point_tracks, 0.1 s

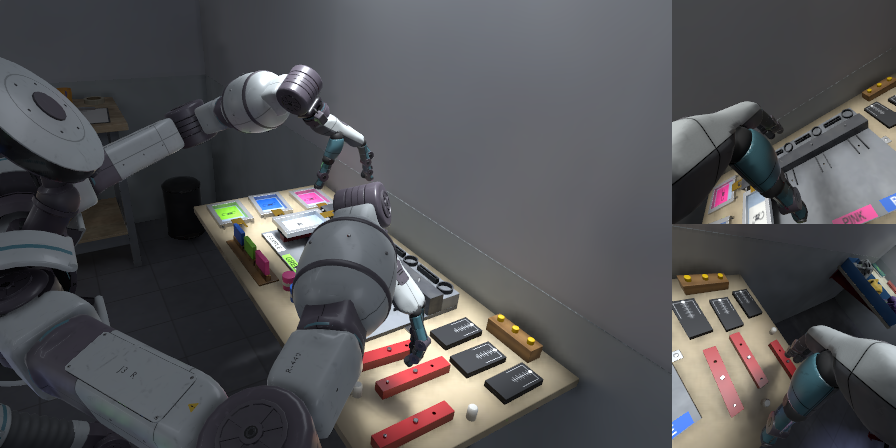R 89 203 899, -27 80 53, 78 50 -37, 119, tips 21 -14 152, 30 130 154, 6 130 155. L 21 -116 1185, -4 88 46, -86 21 -47, 119, tips 22 14 152, 30 -130 154, 6 -130 154. Base. Camera 1616, 4 -88 -46
0: (403.4, 283.1, 0.835)
1: (352.9, 308.6, 0.924)
2: (412.5, 351.3, 0.873)
3: (0.021, -0.014, 0.152)
4: (0.030, 0.130, 0.154)
5: (0.006, 0.130, 0.155)
10: (345.7, 130.6, 1.129)
11: (319.1, 181.7, 1.152)
12: (366.2, 172.8, 1.217)
13: (0.022, 0.014, 0.152)
14: (0.030, -0.130, 0.154)
15: (0.006, -0.130, 0.154)
base: (0.000, 0.000, 0.000)

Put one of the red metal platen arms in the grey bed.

0: (406.3, 285.7, 0.826)
1: (358.5, 312.1, 0.920)
2: (417.2, 356.0, 0.859)
10: (345.6, 130.6, 1.129)
11: (319.1, 181.7, 1.153)
12: (366.2, 172.8, 1.217)
